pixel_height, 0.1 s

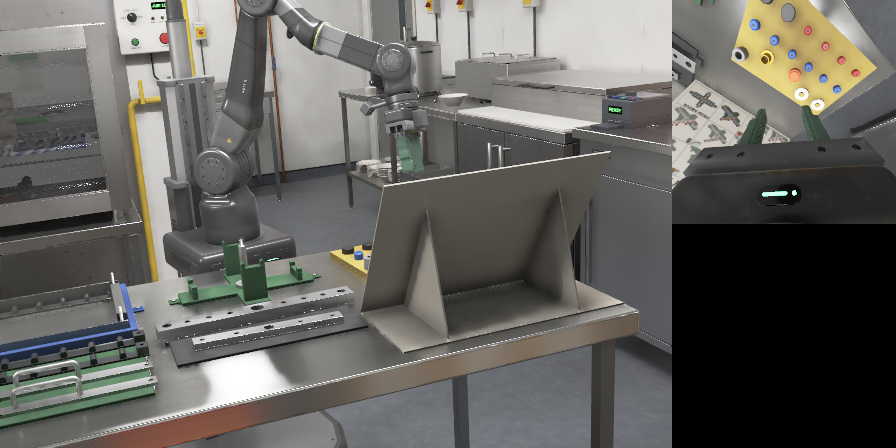R 140 322 1625, 9 96 -25, 46 18 87, 51. Base. Camera 524, -2 26 97, 100 8 0

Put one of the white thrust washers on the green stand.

R418175181504486512500 B500500500
